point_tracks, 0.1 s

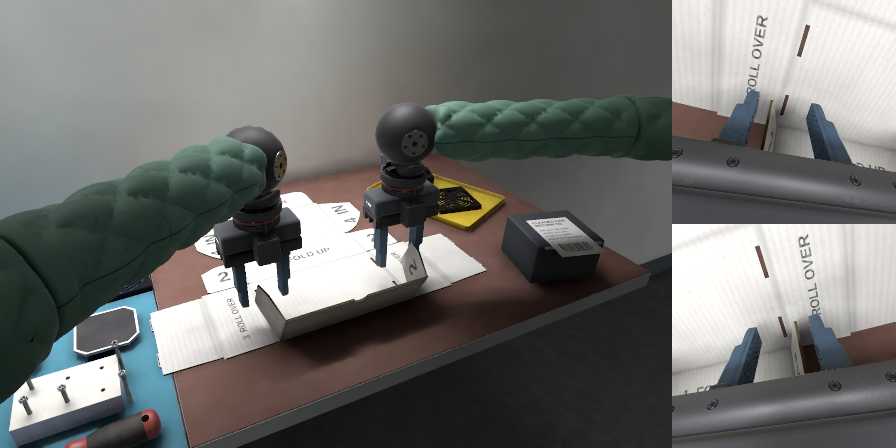R 102 50 792, 0 87 50, 92 -20 34, 51. L -107 100 709, 0 86 51, 89 -23 39, 50. Base. Camera 1317, 0 -86 -50
0: (401.2, 188.2, 0.732)
1: (377.5, 258.3, 0.781)
2: (414.8, 248.8, 0.804)
10: (256.0, 220.5, 0.649)
11: (284.8, 283.9, 0.723)
12: (239.6, 297.3, 0.696)
base: (0.000, 0.000, 0.000)

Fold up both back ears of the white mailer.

0: (397.1, 178.1, 0.769)
1: (371.6, 246.0, 0.815)
2: (411.9, 236.6, 0.843)
10: (237.6, 211.9, 0.675)
11: (271.0, 272.8, 0.751)
12: (220.5, 287.5, 0.720)
